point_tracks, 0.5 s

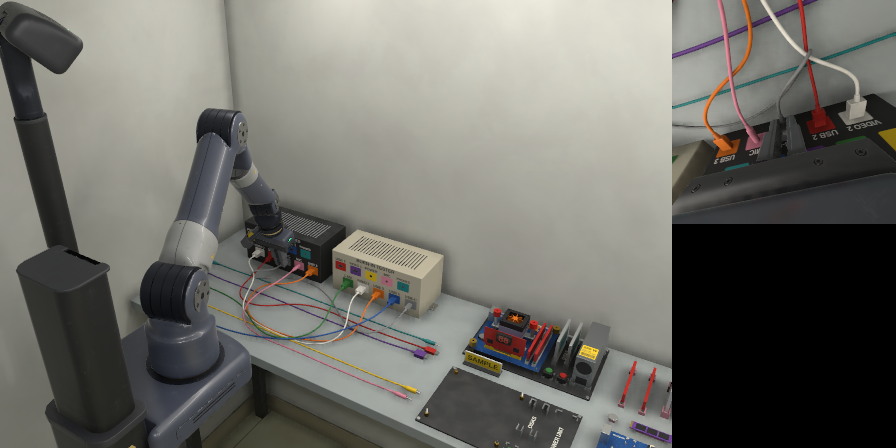R -158 107 1843, 15 74 66, -84 -25 48, 11. Base. Camera 1825, -1 -88 -48
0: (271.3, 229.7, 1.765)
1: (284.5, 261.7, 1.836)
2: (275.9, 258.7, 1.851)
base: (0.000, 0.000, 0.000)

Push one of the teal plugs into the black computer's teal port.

0: (271.0, 229.9, 1.763)
1: (286.3, 262.7, 1.831)
2: (273.6, 258.2, 1.853)
